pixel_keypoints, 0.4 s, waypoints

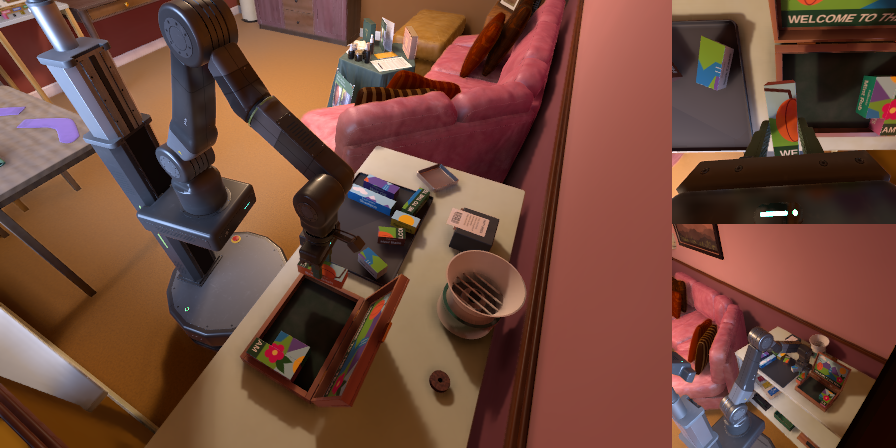R -33 102 775, 0 65 76, -42 69 -59, 38. Base. Camera 768, 0 -65 -76

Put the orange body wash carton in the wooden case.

R480532501488566497477589504 B500500500
